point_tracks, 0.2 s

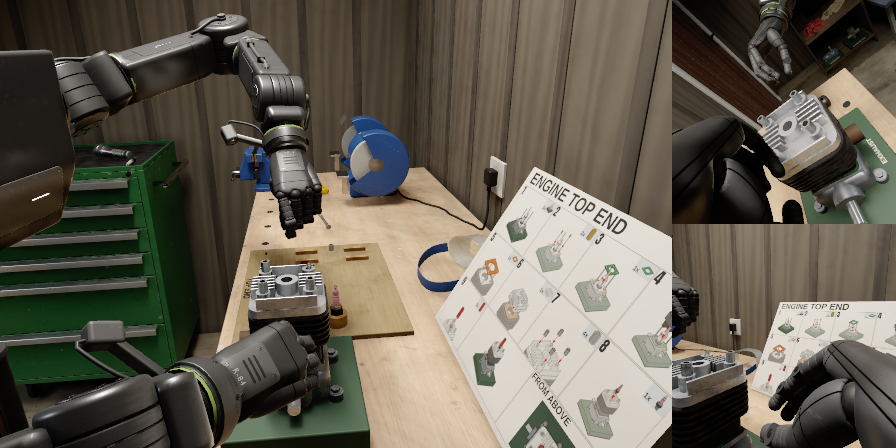R -63 130 477, -2 31 95, 85 -49 18, 11, tips 13 27 105, 18 51 105, 3 51 105, -10 52 102, -23 53 92. L -66 15 684, 3 94 35, -26 -33 91, 12, tips 14 -22 91, 15 -57 92, 5 -36 62, -9 -34 55, -18 -33 50. Base. Camera 462, -4 -94 -35
0: (254.0, 347.3, 0.363)
1: (256.9, 364.3, 0.474)
2: (284.6, 347.4, 0.479)
3: (0.013, 0.027, 0.105)
4: (0.018, 0.051, 0.105)
5: (0.003, 0.051, 0.105)
6: (-0.010, 0.052, 0.102)
7: (-0.023, 0.053, 0.092)
10: (281.8, 149.0, 0.642)
11: (285.8, 229.8, 0.698)
12: (289.6, 237.6, 0.669)
13: (0.014, -0.022, 0.091)
14: (0.015, -0.057, 0.092)
15: (0.005, -0.036, 0.062)
16: (-0.009, -0.034, 0.055)
17: (-0.018, -0.033, 0.050)
base: (0.000, 0.000, 0.000)

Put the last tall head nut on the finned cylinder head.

0: (253.5, 347.0, 0.363)
1: (256.6, 364.2, 0.474)
2: (284.3, 347.3, 0.479)
4: (0.018, 0.051, 0.106)
6: (-0.010, 0.051, 0.102)
7: (-0.023, 0.054, 0.092)
10: (293.2, 157.3, 0.713)
11: (296.7, 229.7, 0.770)
12: (300.2, 237.0, 0.741)
